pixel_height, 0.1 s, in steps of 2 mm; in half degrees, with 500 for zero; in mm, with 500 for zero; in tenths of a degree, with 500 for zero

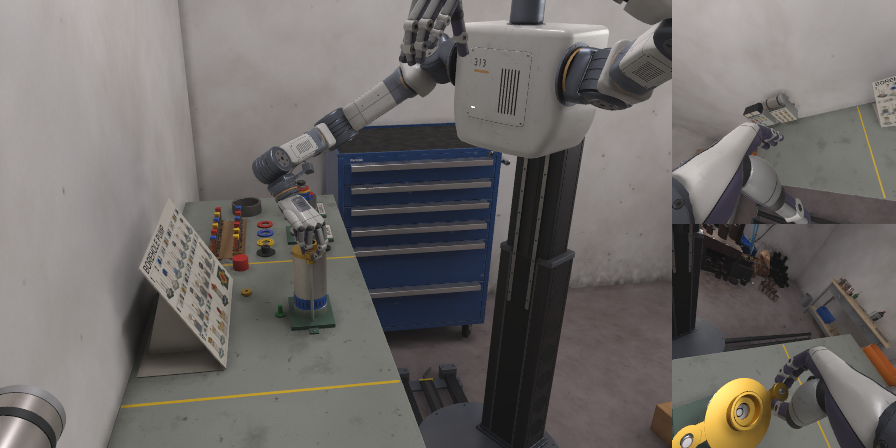R -66 584 1221, 0 100 0, 74 0 -67, 20, tips 14 29 124, 24 64 126, 6 66 125, -10 41 64, -22 40 58. L 147 93 870, 0 100 0, 79 0 61, 96, tips 15 12 123, 21 -106 124, 4 -106 125, -13 -107 122, -28 -104 102. Base. Camera 1589, 0 39 92, 100 1 0

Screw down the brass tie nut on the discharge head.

R310251503500549500485t501508498i499494498m500497499r500500497l501500498 L435050748 B500500500
